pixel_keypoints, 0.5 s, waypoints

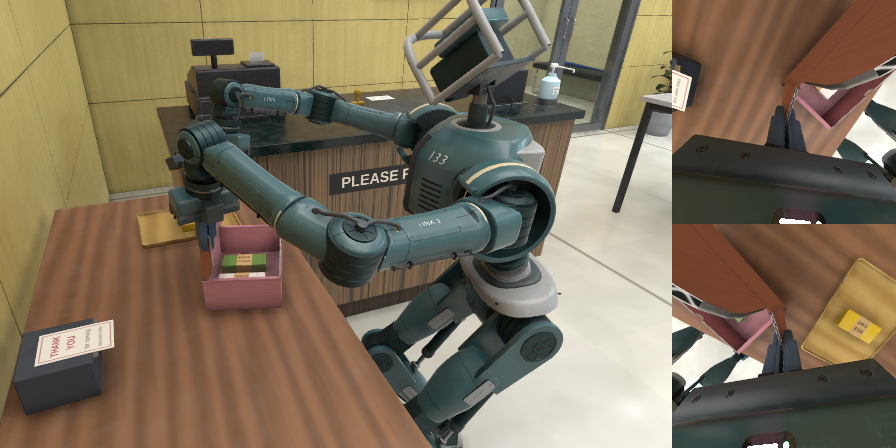R -270 -99 1123, -10 95 29, -91 -20 36, 2. L -241 35 871, -14 79 60, 81 -26 52, 2. Base. Camera 615, 2 -89 -46

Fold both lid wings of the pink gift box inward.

R396366488395442488389437497 L380440519382518516372527506
